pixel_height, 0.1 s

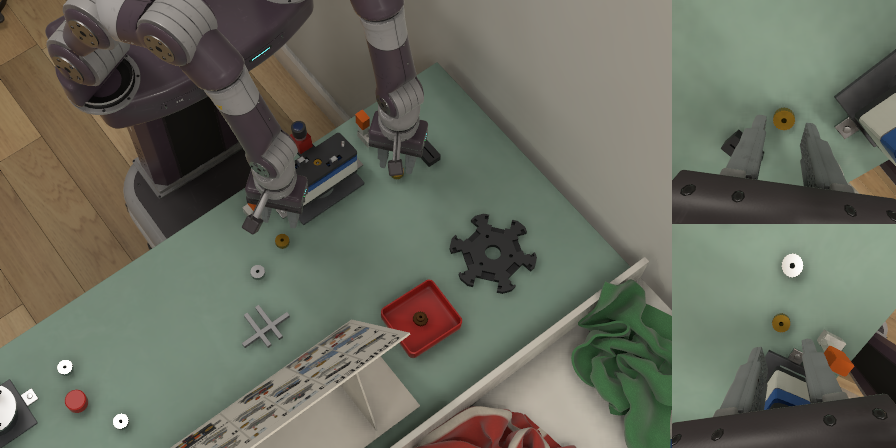R -146 1745 857, -1 100 0, -97 -1 23, 38. L 61 1786 983, 0 100 -1, -96 1 27, 38. Base. Camera 1833, -3 90 43, 100 3 0

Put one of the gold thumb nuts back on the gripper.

R281224067500466499500 L397161047500500500500 B500500500
